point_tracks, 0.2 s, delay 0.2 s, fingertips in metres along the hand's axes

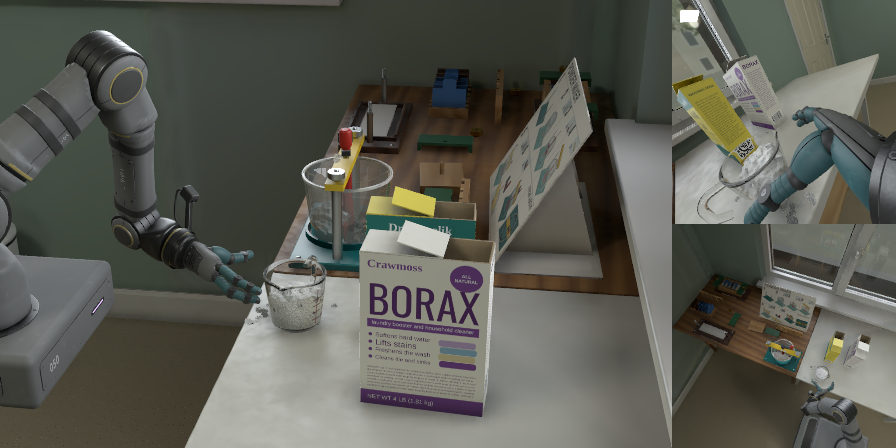R -120 78 1574, 93 24 27, 15 41 -90, 81, tips 12 -28 92, 18 107 93, 3 106 94. Base. Camera 821, -1 -91 -42
0: (180.9, 255.7, 1.542)
1: (254.3, 259.2, 1.619)
2: (259.8, 289.2, 1.529)
3 thumb: (0.012, -0.028, 0.092)
4 index: (0.018, 0.107, 0.093)
5 middle: (0.003, 0.106, 0.094)
base: (0.000, 0.000, 0.000)

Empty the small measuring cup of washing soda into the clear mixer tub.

0: (209.6, 278.4, 1.564)
1: (280.6, 280.4, 1.642)
2: (287.6, 311.5, 1.552)
3 thumb: (0.013, -0.024, 0.095)
4 index: (0.018, 0.102, 0.097)
5 middle: (0.004, 0.102, 0.098)
